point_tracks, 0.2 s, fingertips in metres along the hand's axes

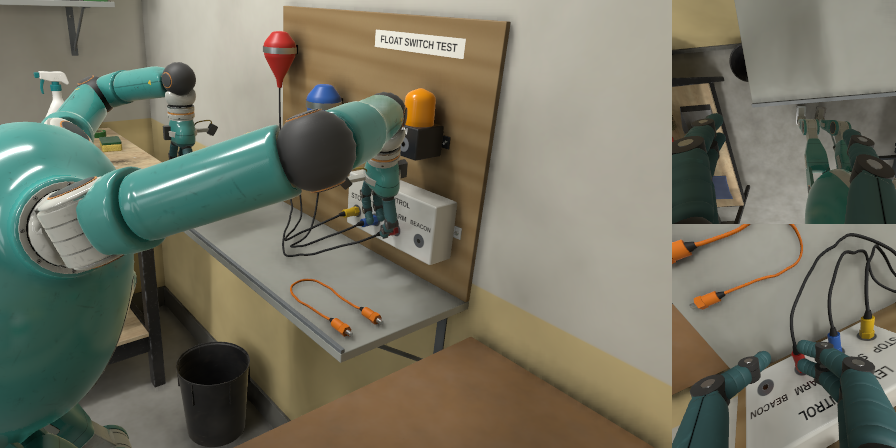R 84 -1 1064, 2 76 65, -32 -61 72, 28, tips 0 -23 145, 12 22 146, -12 22 146. L -356 -103 1320, -4 93 38, 49 35 -80, 126, tips 0 75 145, 12 -74 147, -12 -74 147. Base. Camera 545, 4 -93 -38
0: (381.2, 170.8, 0.985)
1: (383.9, 230.3, 1.046)
2: (374.3, 214.7, 1.081)
3 thumb: (0.000, -0.023, 0.145)
4 index: (0.012, 0.022, 0.146)
5 middle: (-0.012, 0.022, 0.146)
10: (181.2, 129.2, 1.275)
11: (193.2, 188.7, 1.262)
12: (176.5, 171.1, 1.379)
13 thumb: (0.000, 0.075, 0.145)
14 index: (0.012, -0.074, 0.147)
15 middle: (-0.012, -0.074, 0.147)
base: (0.000, 0.000, 0.000)

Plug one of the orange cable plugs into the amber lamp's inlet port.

0: (367.7, 174.3, 0.972)
1: (374.2, 238.2, 1.019)
2: (372.0, 222.3, 1.061)
3 thumb: (0.000, -0.024, 0.145)
4 index: (0.012, 0.023, 0.146)
5 middle: (-0.012, 0.024, 0.146)
10: (181.3, 129.3, 1.275)
11: (193.2, 188.7, 1.262)
12: (176.5, 171.1, 1.379)
